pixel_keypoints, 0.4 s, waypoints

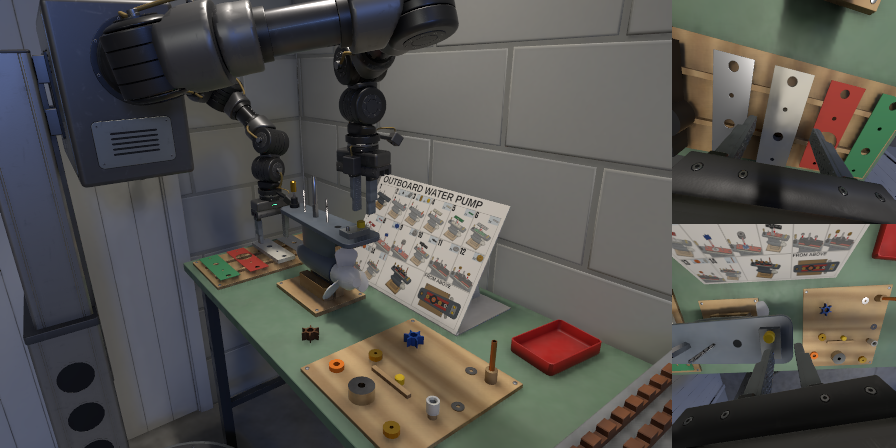R 59 -37 962, 4 94 34, 71 21 -67, 29. L -190 37 1385, 3 94 34, -82 21 -53, 74. Base. Camera 560, -3 -94 -34

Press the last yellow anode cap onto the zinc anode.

R540437424530520432550531422 L435470505425532506451520505 B500500500
